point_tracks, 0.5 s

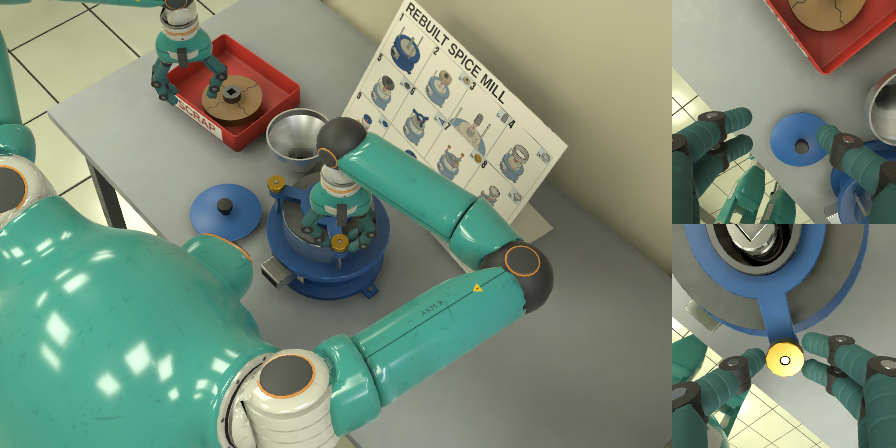R 5 24 1458, -2 58 82, 100 -2 3, 27, tips 0 -23 145, 12 22 146, -12 21 146. L -248 -227 1591, -1 57 82, 100 -5 5, 49, tips 0 34 145, 12 -32 147, -12 -32 146. Base. Camera 1382, 1 -57 -82
0: (339.9, 192.6, 1.360)
1: (323.4, 238.7, 1.457)
2: (353.1, 238.2, 1.458)
3: (0.000, -0.023, 0.145)
4: (0.012, 0.022, 0.146)
5: (-0.012, 0.021, 0.146)
10: (182.1, 40.0, 1.492)
11: (210.8, 90.0, 1.593)
12: (170.7, 91.7, 1.590)
13: (0.000, 0.034, 0.145)
14: (0.012, -0.032, 0.147)
15: (-0.012, -0.032, 0.146)
base: (0.000, 0.000, 0.000)

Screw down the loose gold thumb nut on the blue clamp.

0: (339.5, 193.0, 1.359)
1: (331.7, 251.5, 1.443)
2: (345.2, 226.8, 1.471)
3: (0.000, -0.025, 0.145)
4: (0.012, 0.024, 0.146)
5: (-0.012, 0.023, 0.146)
10: (182.1, 40.0, 1.492)
11: (211.0, 90.0, 1.593)
12: (170.5, 91.7, 1.590)
14: (0.012, -0.032, 0.146)
